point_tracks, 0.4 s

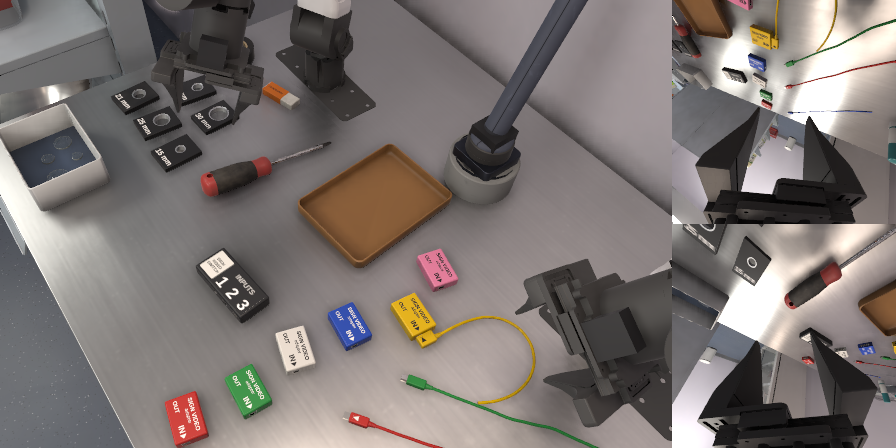R -161 -144 744, -26 82 51, 96 19 19, 65. L 184 106 531, -64 38 67, 33 92 -21, 60. Camera 656, 4 -59 -81
0: (222.7, 12.1, 0.683)
1: (171.9, 100.3, 0.736)
2: (240.4, 115.8, 0.752)
10: (679.3, 302.0, 0.451)
11: (560.1, 385.2, 0.523)
12: (523.8, 299.1, 0.539)

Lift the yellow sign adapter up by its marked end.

0: (272.4, 36.2, 0.665)
1: (228.7, 136.2, 0.707)
2: (297.3, 141.4, 0.724)
10: (671.4, 303.4, 0.452)
11: (544.0, 353.9, 0.541)
12: (518.2, 280.9, 0.539)
